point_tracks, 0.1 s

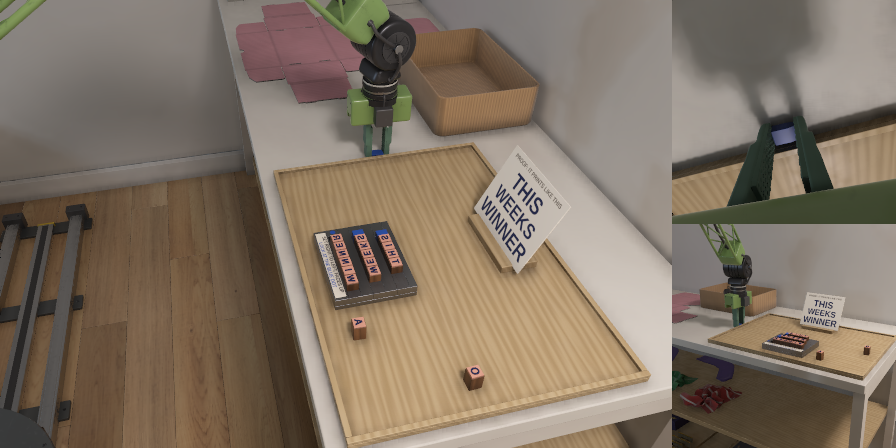R 79 -132 1153, 0 76 65, 98 -12 13, 23. Camera 651, -1 -76 -65
0: (378.1, 100.8, 1.074)
1: (364.6, 156.6, 1.150)
2: (386.0, 154.3, 1.155)

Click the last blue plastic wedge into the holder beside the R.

0: (378.3, 96.2, 1.068)
1: (366.2, 152.4, 1.143)
2: (384.8, 150.6, 1.148)
